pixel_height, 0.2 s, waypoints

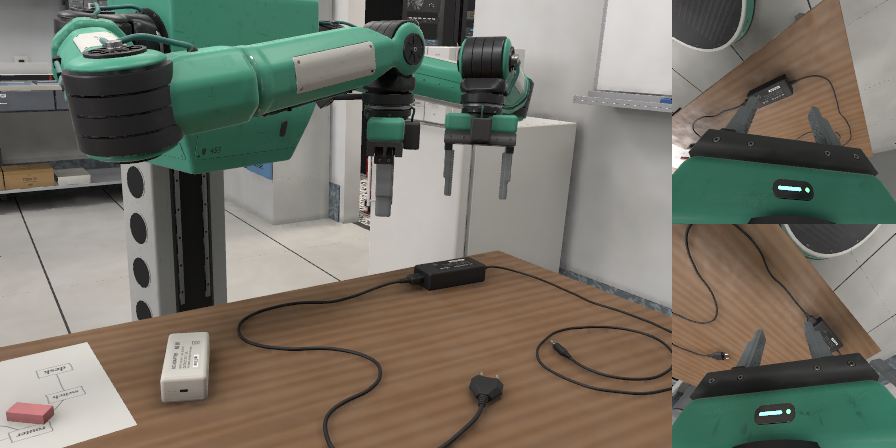R 72 208 859, 0 100 0, 12 0 99, 58. L 231 218 994, -4 98 -18, 98 1 -20, 76. Base. Camera 360, 1 27 96, 100 -2 0

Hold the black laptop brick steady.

R395210134500483500500 L475202124494528502500
